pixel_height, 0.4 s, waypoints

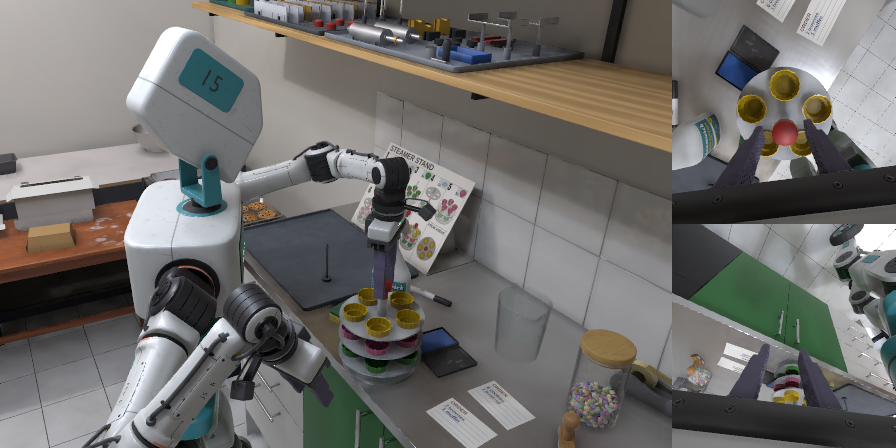R -26 666 751, 29 86 41, -81 0 59, 44. L 115 672 1094, 0 100 0, -35 0 -94, 60. Base. Camera 878, 1 43 90, 100 -2 0

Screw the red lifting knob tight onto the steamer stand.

R312390212 L383279219500501500499 B500500500
